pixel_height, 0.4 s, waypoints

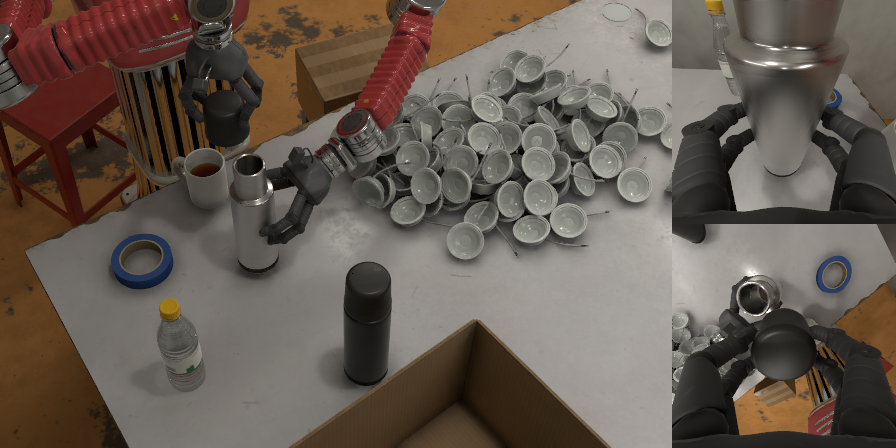R -192 1057 1101, 1 100 -1, -98 1 19, 56, tips 19 -36 146, 18 36 146, -18 36 146, -18 -36 146. L -151 1273 1050, -78 37 -50, -54 0 84, 65, tips 19 40 146, 18 -41 146, -18 -41 146, -18 40 146. Camera 1402, -1 78 63, 100 1 0

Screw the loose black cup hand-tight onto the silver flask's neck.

R234126337485495491485t499534488i504452479m504453480r504547481 L257217129500500500486t500465489i500549482m500550482r500451481
